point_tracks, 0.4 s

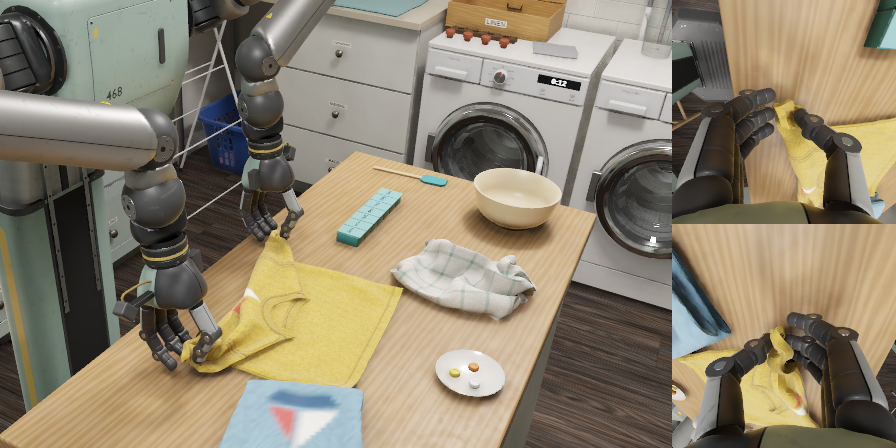R -204 176 1006, 9 90 43, -89 -12 44, 6, tips 0 -18 143, 23 12 147, 0 6 142, -23 12 147. L -110 9 1321, 6 89 45, 89 15 -43, 20, tips 0 19 145, 23 -18 146, 0 -18 146, -23 -18 146. Base. Camera 708, 6 -86 -50
0: (170.2, 275.3, 0.954)
1: (194.5, 352.6, 1.000)
2: (179.3, 348.9, 1.011)
3: (0.000, -0.018, 0.143)
4: (0.023, 0.012, 0.147)
5: (0.000, 0.006, 0.142)
6: (-0.023, 0.012, 0.147)
10: (267.0, 166.7, 1.267)
11: (283.5, 229.8, 1.313)
12: (264.8, 226.4, 1.330)
13: (0.000, 0.019, 0.145)
14: (0.023, -0.018, 0.146)
15: (0.000, -0.018, 0.146)
16: (-0.023, -0.018, 0.146)
base: (0.000, 0.000, 0.000)

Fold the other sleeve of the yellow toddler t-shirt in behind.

0: (174.3, 276.8, 0.950)
1: (200.4, 355.3, 0.996)
2: (173.0, 346.8, 1.015)
3: (0.000, -0.024, 0.145)
4: (0.023, 0.023, 0.147)
5: (0.000, 0.022, 0.147)
6: (-0.023, 0.023, 0.147)
10: (269.8, 167.9, 1.268)
11: (286.8, 231.5, 1.313)
12: (263.0, 226.3, 1.334)
13: (0.000, 0.026, 0.145)
14: (0.023, -0.025, 0.146)
15: (0.000, -0.024, 0.146)
16: (-0.023, -0.024, 0.147)
